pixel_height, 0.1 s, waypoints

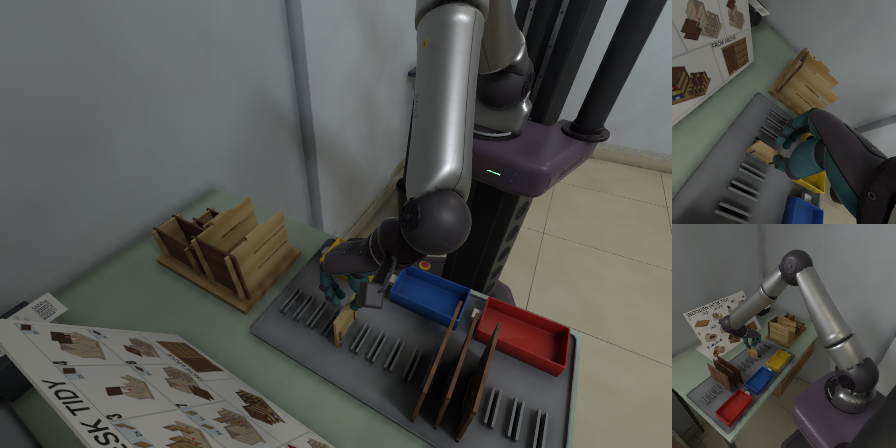R -5 453 328, 0 100 0, -85 0 53, 14, tips 15 32 124, 24 61 125, 7 62 126, -10 40 66, -21 39 59. Base. Camera 558, -3 66 75, 100 5 0

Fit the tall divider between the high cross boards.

R344304091500500499501t500500500m500500500r500500500l500500500 B500501500
